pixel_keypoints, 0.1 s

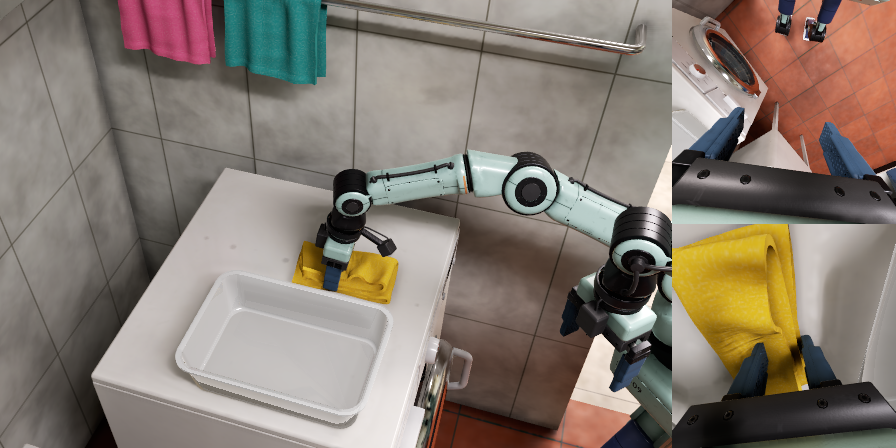R -3 98 1505, -14 69 72, -25 67 -69, 43. L 360 179 1070, -1 71 71, 46 63 -63, 94. Camera 1159, 1 -71 -71

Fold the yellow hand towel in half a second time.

R517518496516562496508598496 L779608500
